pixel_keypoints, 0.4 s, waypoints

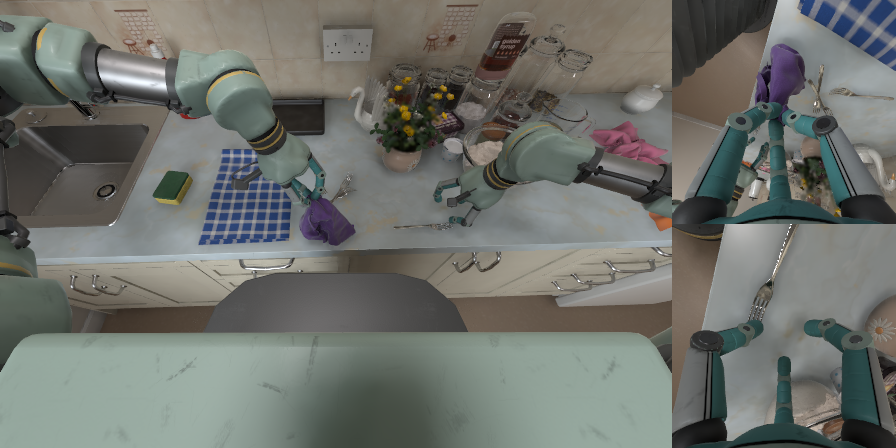R 294 -47 626, -13 30 94, 1 -95 30, 54, tips 0 -35 147, 30 17 147, -30 18 147. L -55 -62 522, 33 47 82, -79 -34 51, 2, tips 0 3 145, 11 -4 148, -1 -12 142. Base. Head 0 60. Camera 1485, 0 -50 -87

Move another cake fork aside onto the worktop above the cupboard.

R631422479606481476598442482t500500500i500499500m500500500 L413357392439422440460441390t500469475i458522457m525526472 B500500500
